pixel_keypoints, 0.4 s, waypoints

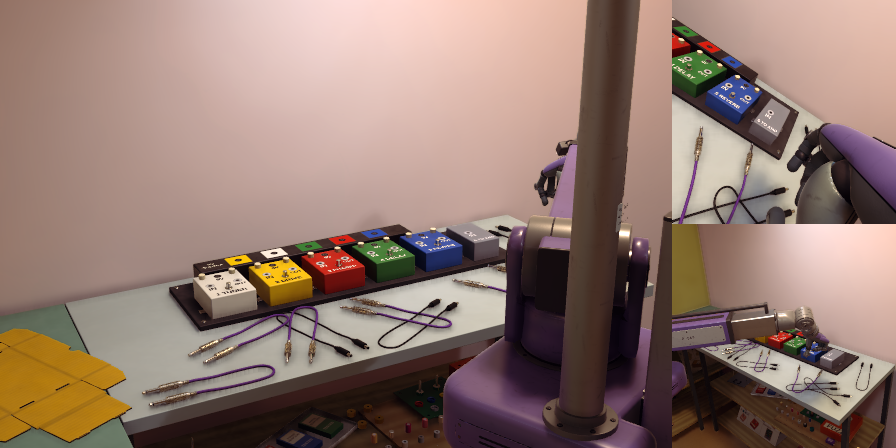R 458 -30 1886, -6 97 24, -40 -24 89, 21, tips 16 19 106, 17 74 105, 6 37 87, -9 32 78, -19 33 71. Base. Camera 797, -2 -94 -34

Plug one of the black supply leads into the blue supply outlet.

R721398511717484513709478508t501508498i501493500m500500500r500500500l500500500
